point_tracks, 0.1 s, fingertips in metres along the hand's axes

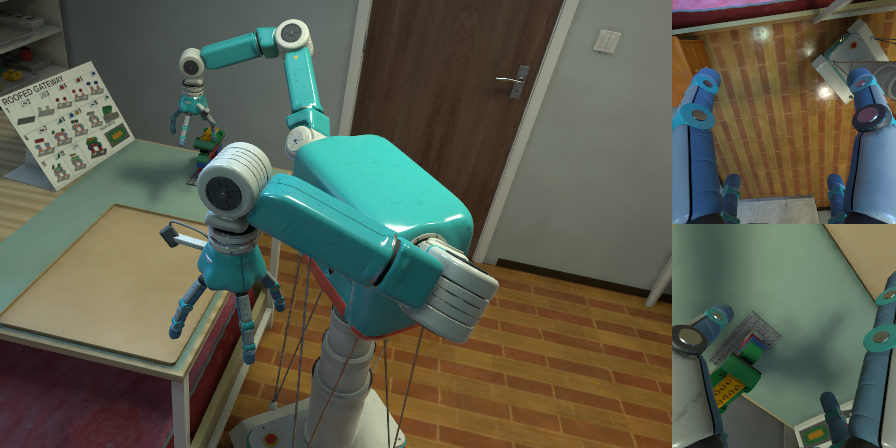R -426 -270 1599, -13 82 56, -98 -19 5, 109, tips 0 -62 123, 95 0 110, 0 61 123, -96 0 109. L -143 126 723, -14 83 55, -47 -54 70, 126, tips 0 73 123, 73 0 123, 0 -73 123, -73 0 123. Base. Camera 1702, 14 -82 -55
0: (191.9, 94.5, 1.532)
1: (213.6, 136.8, 1.596)
2: (171.8, 128.8, 1.603)
3 thumb: (0.000, -0.062, 0.123)
4 index: (0.095, 0.000, 0.110)
5 middle: (0.000, 0.061, 0.123)
6 ring: (-0.096, 0.000, 0.109)
10: (232.0, 244.8, 0.657)
11: (212.5, 282.7, 0.774)
12: (248.3, 354.7, 0.672)
13 thumb: (0.000, 0.073, 0.123)
14 index: (0.073, 0.000, 0.123)
15 middle: (0.000, -0.073, 0.123)
16 ring: (-0.073, 0.000, 0.123)
base: (0.000, 0.000, 0.000)

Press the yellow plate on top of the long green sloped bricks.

done
